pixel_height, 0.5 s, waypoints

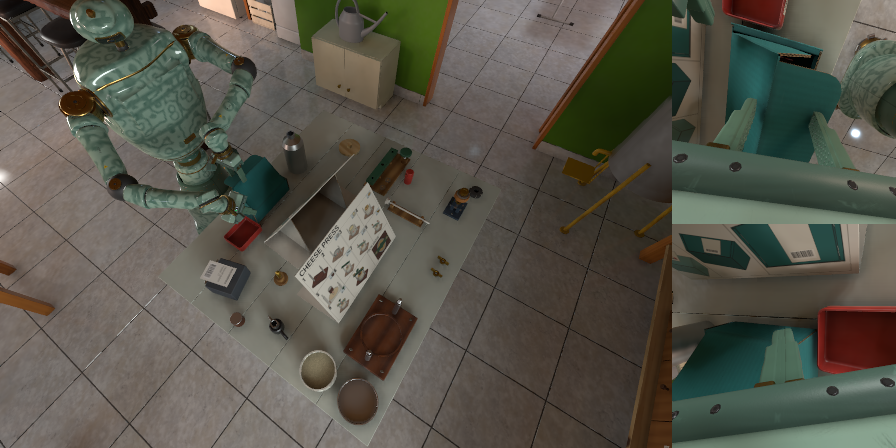R -371 1036 656, 45 84 32, -36 49 -80, 0. L -433 975 788, 11 99 -9, -83 14 55, 59. Base. Camera 1156, -3 87 50, 100 4 0

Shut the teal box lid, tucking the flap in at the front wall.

R261211076514499504500 L237175180
